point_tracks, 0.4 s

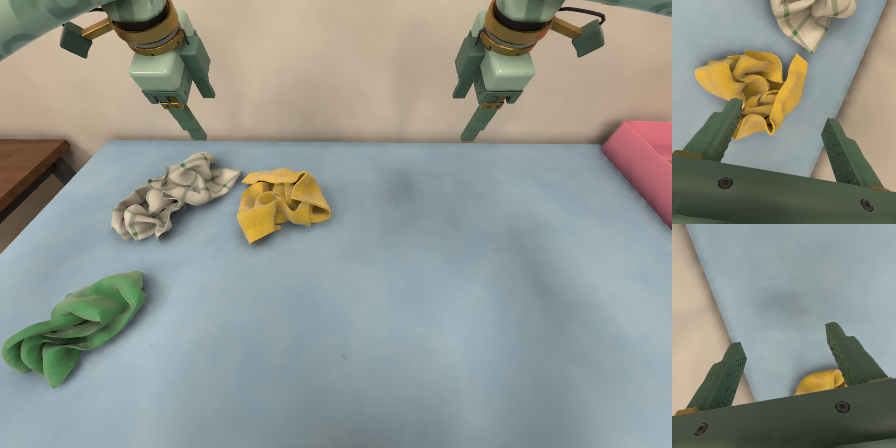R 208 -181 448, 2 35 94, 0 94 -35, 75. L -214 -181 447, 0 35 94, 0 -94 35, 75. Base. Head 0 50. Camera 487, 0 -64 -77
0: (505.8, 37.7, 0.335)
1: (459.8, 87.8, 0.464)
2: (469.6, 134.9, 0.431)
10: (156.3, 37.5, 0.334)
11: (205.9, 87.5, 0.463)
12: (195.9, 134.8, 0.430)
base: (0.000, 0.000, 0.000)
head: (-0.002, 0.872)

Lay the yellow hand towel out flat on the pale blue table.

0: (505.8, 38.0, 0.336)
1: (459.8, 87.9, 0.465)
2: (469.6, 134.9, 0.432)
10: (157.1, 37.6, 0.335)
11: (206.4, 87.6, 0.464)
12: (196.4, 134.8, 0.431)
base: (0.000, 0.069, 0.002)
